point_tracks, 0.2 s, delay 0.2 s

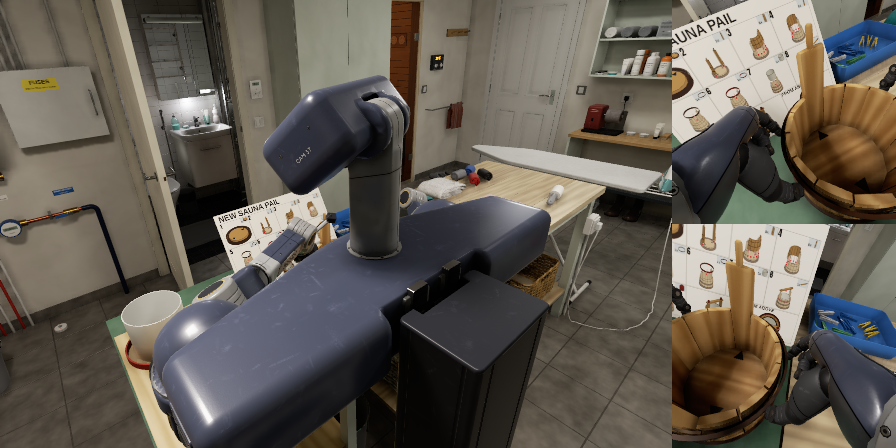R 101 75 1256, -30 92 24, -51 -37 78, 48, tips 12 5 125, 13 91 125, 6 44 72, -10 40 65, -21 39 59. L -63 123 1174, 36 73 58, 51 37 -78, 49, tips 13 -3 124, 14 -90 125, 7 -44 73, -10 -40 65, -22 -39 59. Base. Camera 1645, -4 -89 -45
0: (376.3, 212.1, 1.228)
1: (370.5, 249.2, 1.230)
2: (359.1, 240.9, 1.283)
3: (0.012, 0.005, 0.125)
4: (0.013, 0.091, 0.125)
5: (0.006, 0.044, 0.072)
6: (-0.010, 0.040, 0.065)
7: (-0.021, 0.039, 0.059)
10: (299.5, 234.8, 1.104)
11: (320.4, 266.6, 1.148)
12: (310.2, 256.8, 1.201)
13: (0.013, -0.003, 0.124)
14: (0.014, -0.090, 0.125)
15: (0.007, -0.044, 0.073)
16: (-0.010, -0.040, 0.065)
17: (-0.022, -0.039, 0.059)
base: (0.000, 0.000, 0.000)

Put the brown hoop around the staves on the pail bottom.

0: (375.7, 220.9, 1.241)
1: (369.8, 257.4, 1.243)
2: (358.8, 249.1, 1.295)
3: (0.015, 0.006, 0.125)
4: (0.014, 0.090, 0.126)
10: (301.2, 243.5, 1.118)
11: (321.8, 274.3, 1.162)
12: (312.0, 264.5, 1.215)
13: (0.015, -0.004, 0.124)
14: (0.016, -0.088, 0.126)
15: (0.006, -0.043, 0.074)
17: (-0.021, -0.039, 0.059)
